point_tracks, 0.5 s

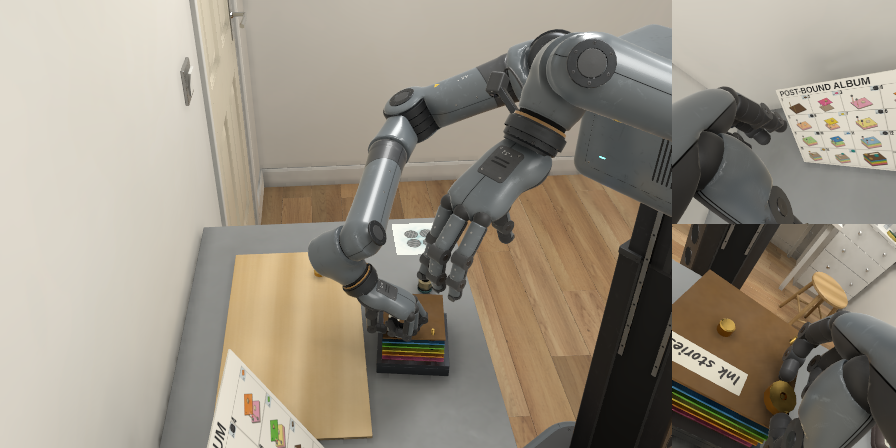R 110 202 1307, 4 81 58, 98 7 -16, 16, tips 17 24 108, 26 68 109, 6 44 75, -13 40 66. L 152 33 800, 3 82 58, 79 -37 49, 96, tips 17 13 122, 29 -106 123, 6 -107 125, -18 -107 121. Base. Camera 1858, -3 -82 -58
0: (395.3, 282.9, 1.237)
1: (384.9, 331.7, 1.310)
2: (404.2, 333.5, 1.304)
3: (0.017, 0.024, 0.108)
4: (0.026, 0.068, 0.109)
5: (0.006, 0.044, 0.075)
6: (-0.013, 0.040, 0.066)
10: (479.3, 160.1, 0.731)
11: (504.3, 233.0, 0.828)
12: (432.6, 273.1, 0.771)
13: (0.017, 0.013, 0.122)
14: (0.029, -0.106, 0.123)
15: (0.006, -0.107, 0.125)
16: (-0.018, -0.107, 0.121)
base: (0.000, 0.000, 0.000)

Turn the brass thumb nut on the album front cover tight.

0: (394.2, 283.5, 1.239)
1: (387.2, 331.0, 1.314)
2: (400.1, 335.7, 1.303)
3: (0.018, 0.033, 0.106)
4: (0.025, 0.057, 0.106)
5: (0.006, 0.044, 0.074)
6: (-0.013, 0.041, 0.065)
10: (479.7, 159.4, 0.731)
11: (504.6, 232.4, 0.828)
12: (432.9, 272.5, 0.772)
